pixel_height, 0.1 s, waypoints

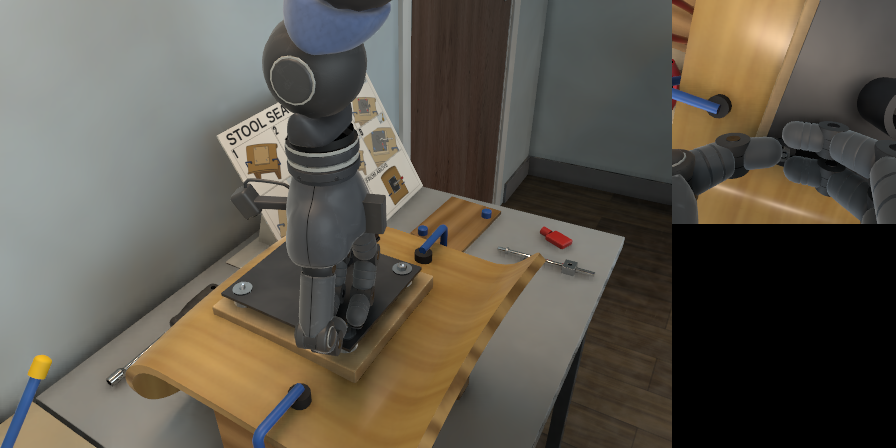R -22 394 425, 1 100 1, 28 -1 96, 0, tips 0 -13 158, 15 8 159, -15 11 160. Base. Camera 625, -4 54 84, 100 7 0

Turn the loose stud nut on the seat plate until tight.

R341322231501592500501t500505498i500499499m500495497 B500500500
